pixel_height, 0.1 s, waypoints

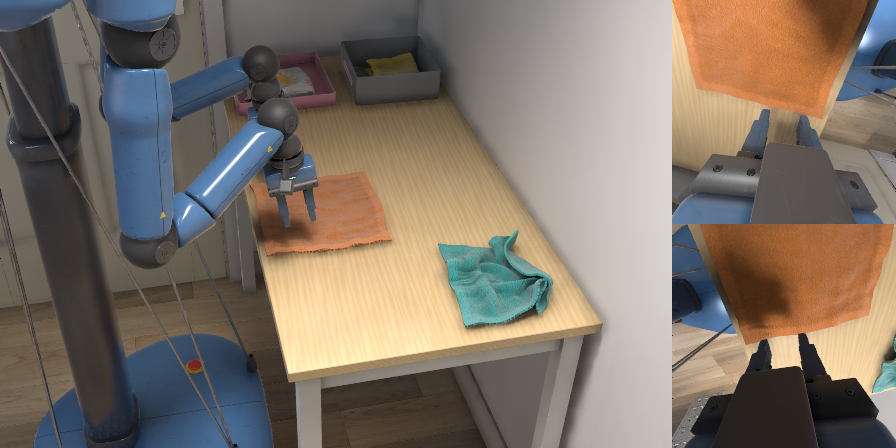R -76 1010 1388, 14 99 3, 97 -14 20, 41. L -123 1011 1606, 14 99 2, -97 14 -21, 40. Base. Camera 1093, 0 60 80, 100 0 0

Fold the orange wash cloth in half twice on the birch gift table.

R328211083500500500497 L312153082500500500497 B500501500
